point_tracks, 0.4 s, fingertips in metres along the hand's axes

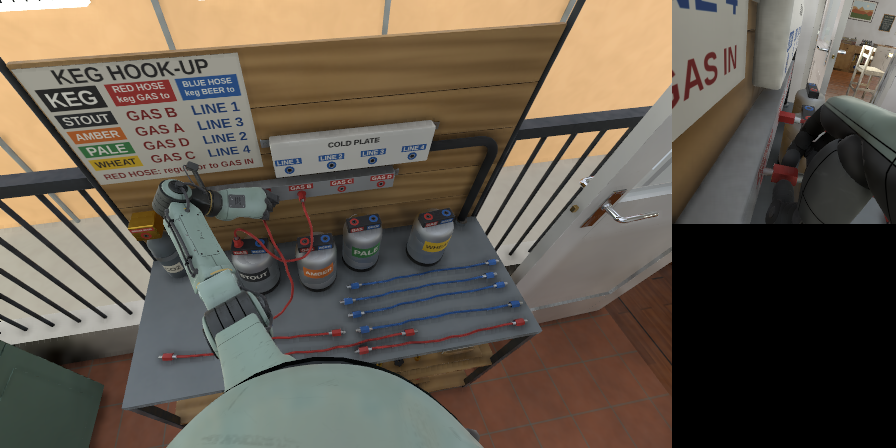R -210 -49 928, 15 18 97, 98 -13 -12, 6, tips 21 38 128, 24 72 131, 8 54 76, -14 51 68. Base. Camera 953, 0 -63 -78
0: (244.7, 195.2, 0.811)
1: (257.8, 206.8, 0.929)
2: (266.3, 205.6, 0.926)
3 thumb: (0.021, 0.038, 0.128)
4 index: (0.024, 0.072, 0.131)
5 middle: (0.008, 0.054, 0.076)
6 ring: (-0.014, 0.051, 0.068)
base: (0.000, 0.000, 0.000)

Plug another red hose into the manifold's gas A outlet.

0: (244.8, 196.0, 0.812)
1: (258.6, 205.6, 0.930)
2: (265.2, 204.7, 0.928)
3 thumb: (0.023, 0.049, 0.123)
4 index: (0.026, 0.060, 0.125)
6 ring: (-0.014, 0.051, 0.069)
